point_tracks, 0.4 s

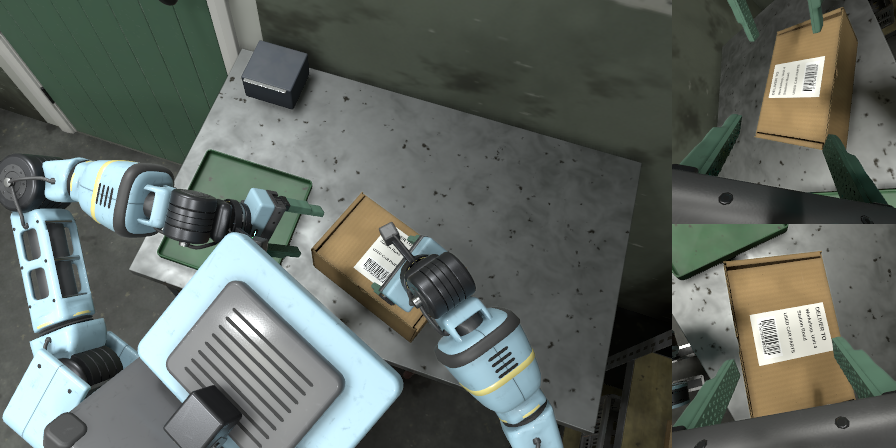R 104 70 1016, -19 -7 98, 61 -79 7, 91. L -54 13 1015, 79 12 61, -46 77 44, 80. Base. Camera 1161, -1 -39 -92
0: (418.8, 274.5, 0.898)
1: (375.8, 289.8, 1.012)
2: (415.1, 238.4, 1.020)
10: (241.2, 222.2, 0.942)
11: (290.7, 252.5, 1.037)
12: (316.1, 207.6, 0.992)
base: (0.000, 0.000, 0.000)

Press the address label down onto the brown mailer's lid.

0: (460.2, 335.0, 0.856)
1: (413.5, 334.9, 0.980)
2: (459.8, 271.6, 0.962)
10: (246.2, 187.6, 0.944)
11: (281.9, 237.3, 1.043)
12: (321.6, 176.7, 1.009)
